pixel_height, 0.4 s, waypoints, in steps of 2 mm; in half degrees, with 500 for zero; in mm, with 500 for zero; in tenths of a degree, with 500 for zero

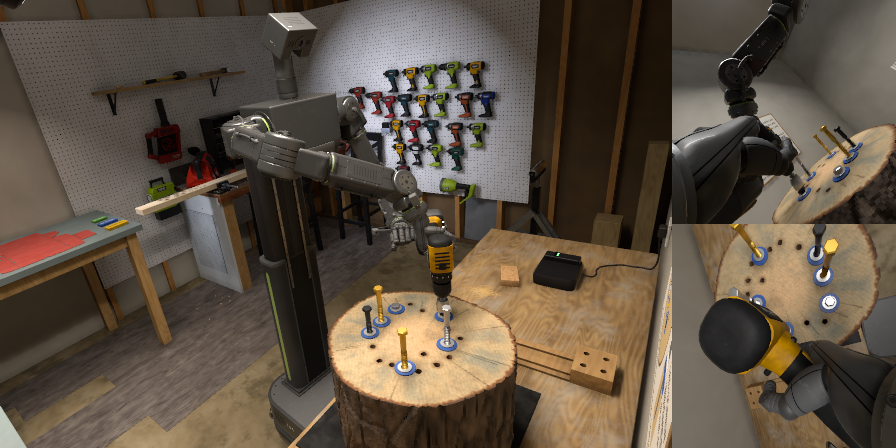R 226 464 876, 88 38 -27, -43 89 -14, 4, tips 28 28 94, 20 55 85, 4 36 75, -8 29 69, -24 43 68. L 112 521 998, -5 57 -82, 3 82 57, 0, tips 29 -55 86, 17 -35 54, 5 -34 54, -8 -32 49, -18 -32 46. Base. Camera 1566, -5 38 92, 99 12 0

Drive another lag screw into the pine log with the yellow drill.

R452244557502499502496t497541478i495483458m500499468r500506468l505492469 L399250526500501500500t500500500i500500500m500500500r500500500l500500500 B500500500
